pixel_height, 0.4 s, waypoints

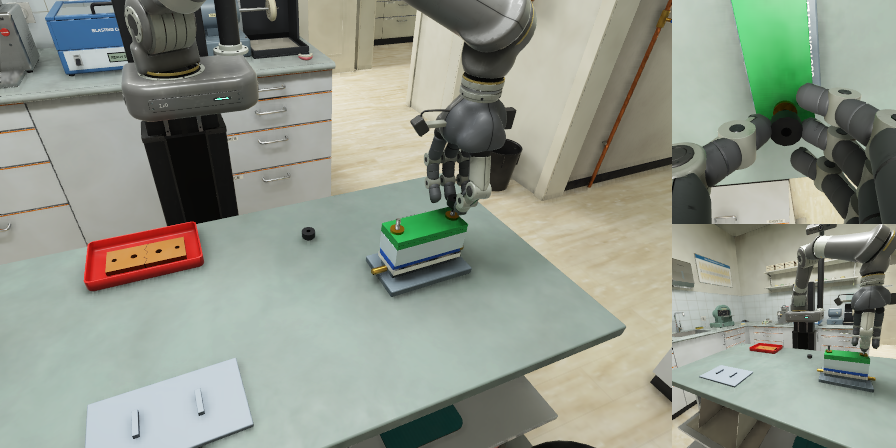R 215 394 611, 0 100 0, -21 0 98, 22, tips 0 -22 176, 30 18 177, 0 23 179, -30 18 177. Base. Camera 545, 1 60 80, 100 -2 0

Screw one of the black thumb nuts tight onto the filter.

R455200140500501500485t500502500i500500501m500494499r500500501 B500500500
